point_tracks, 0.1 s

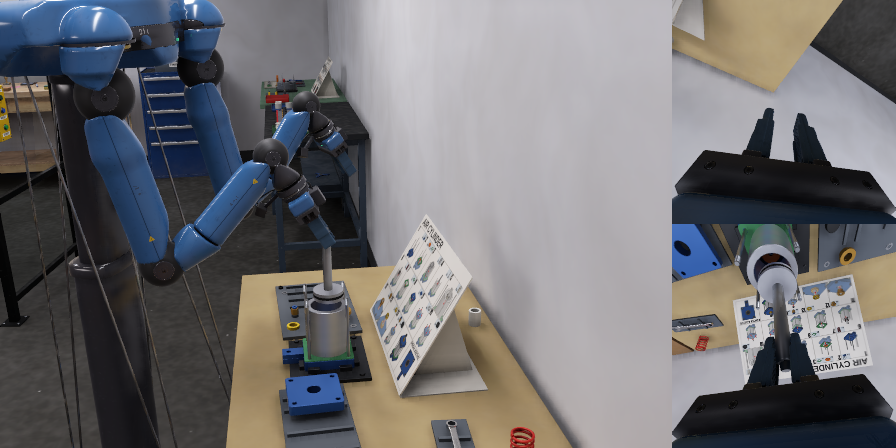R -20 34 1586, 53 79 32, -9 -33 94, 19. L 32 -155 2028, 50 72 48, -42 -28 86, 28. Base. Camera 843, -3 -95 -32
0: (296.5, 194.6, 1.547)
1: (326.8, 241.4, 1.567)
2: (325.4, 235.2, 1.604)
10: (324.9, 134.7, 1.971)
11: (342.8, 166.2, 2.049)
12: (350.3, 169.8, 2.007)
base: (0.000, 0.000, 0.000)

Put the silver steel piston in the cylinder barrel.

0: (294.7, 196.1, 1.546)
1: (324.8, 241.3, 1.575)
2: (324.1, 238.1, 1.594)
10: (324.6, 134.6, 1.971)
11: (342.5, 166.1, 2.049)
12: (350.0, 169.7, 2.007)
